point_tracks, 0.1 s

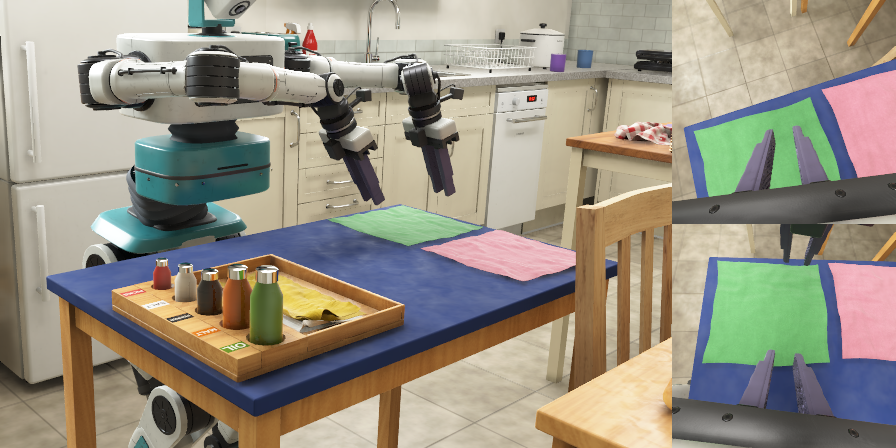R 77 -59 1721, 38 78 50, 55 24 -80, 28. L 241 -81 1827, 27 86 44, 55 24 -80, 27. Base. Camera 480, 3 -96 -26
0: (350.2, 147.7, 1.662)
1: (365.0, 192.4, 1.740)
2: (378.3, 197.2, 1.702)
10: (431.1, 138.2, 1.775)
11: (449.9, 188.9, 1.808)
12: (436.0, 184.7, 1.846)
base: (0.000, 0.000, 0.000)

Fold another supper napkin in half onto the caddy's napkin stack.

0: (352.8, 148.7, 1.675)
1: (366.3, 192.8, 1.755)
2: (380.3, 197.4, 1.718)
10: (430.4, 138.5, 1.796)
11: (448.7, 188.3, 1.832)
12: (434.4, 184.2, 1.869)
